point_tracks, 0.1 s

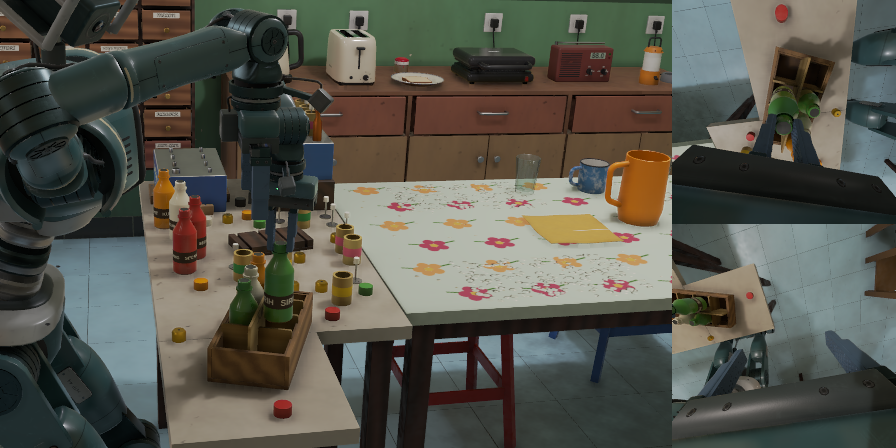R -108 -39 1259, -5 94 35, 20 35 -91, 110. L -96 33 1643, -7 93 35, -99 -11 10, 23. Base. Camera 838, 5 -94 -35
0: (254.9, 105.3, 1.217)
1: (247.5, 178.7, 1.319)
2: (259.2, 210.7, 1.200)
10: (283.1, 176.1, 1.601)
11: (267.5, 240.8, 1.645)
12: (291.9, 243.6, 1.641)
base: (0.000, 0.000, 0.000)

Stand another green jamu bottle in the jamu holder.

0: (255.0, 105.1, 1.217)
1: (247.7, 178.6, 1.318)
2: (259.3, 210.5, 1.200)
10: (282.4, 191.5, 1.611)
11: (273.4, 256.2, 1.654)
12: (284.7, 257.5, 1.652)
